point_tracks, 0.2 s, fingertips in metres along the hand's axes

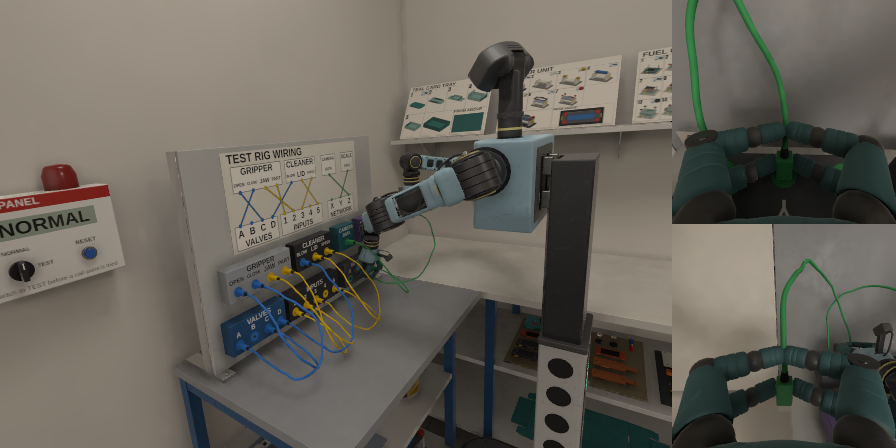R 301 -23 1444, 8 97 23, -60 23 -76, 0, tips 19 -5 106, 19 5 106, -19 13 107, -19 -12 107. L 123 211 1404, -4 95 32, -59 24 -77, 0, tips 19 8 107, 19 -7 106, -19 -13 107, -19 14 108. Base. Camera 602, -8 -97 -23
0: (410.4, 186.9, 1.416)
1: (412.4, 216.6, 1.452)
2: (410.1, 217.7, 1.437)
3 thumb: (0.019, -0.005, 0.106)
4 index: (0.019, 0.005, 0.106)
5 middle: (-0.019, 0.013, 0.107)
6 ring: (-0.019, -0.012, 0.107)
10: (369.4, 249.2, 1.365)
11: (365.7, 279.0, 1.396)
12: (368.5, 277.2, 1.412)
13 thumb: (0.019, 0.008, 0.107)
14 index: (0.019, -0.007, 0.106)
15 middle: (-0.019, -0.013, 0.107)
16 ring: (-0.019, 0.014, 0.108)
base: (0.000, 0.000, 0.000)

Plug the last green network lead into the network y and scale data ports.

0: (410.4, 187.0, 1.417)
1: (412.3, 216.6, 1.452)
2: (410.0, 217.7, 1.437)
3 thumb: (0.019, 0.005, 0.097)
4 index: (0.019, -0.011, 0.090)
5 middle: (-0.019, -0.006, 0.090)
6 ring: (-0.019, 0.006, 0.090)
10: (369.3, 249.0, 1.366)
11: (364.1, 280.0, 1.387)
12: (370.1, 275.9, 1.421)
13 thumb: (0.019, 0.021, 0.109)
14 index: (0.019, -0.021, 0.109)
15 middle: (-0.019, -0.020, 0.109)
16 ring: (-0.019, 0.020, 0.110)
